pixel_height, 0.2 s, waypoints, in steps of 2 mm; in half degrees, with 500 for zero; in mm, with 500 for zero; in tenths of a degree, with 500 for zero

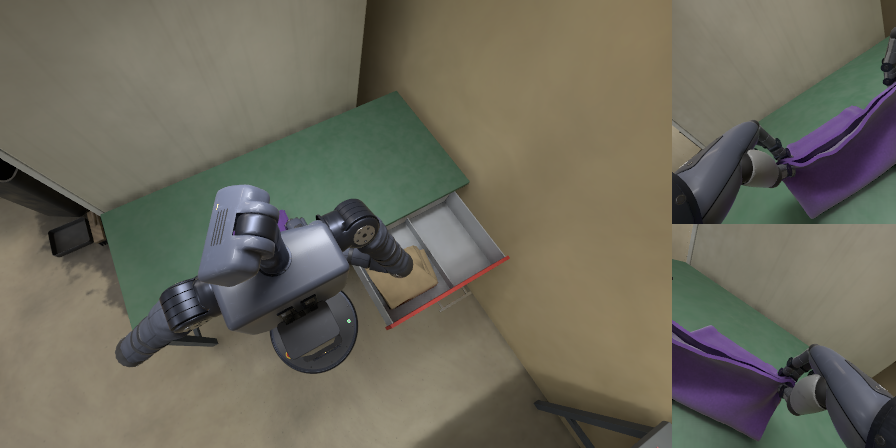R -177 1234 475, -26 94 21, -49 -32 81, 0, tips 14 47 120, 23 58 126, 4 58 126, -13 51 122, -28 52 109. L -377 1230 361, 2 94 35, 38 32 -87, 0, tips 16 -38 126, 22 -53 127, 9 -52 126, -13 -47 122, -27 -49 109. Base. Camera 2183, 1 92 38, 100 -1 0

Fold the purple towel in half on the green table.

R288226475498500499500t507530481i496476489m501486494l500501500 L238250478490500495499t507451471i496528486m496513493r500499500l500499500 B500500500
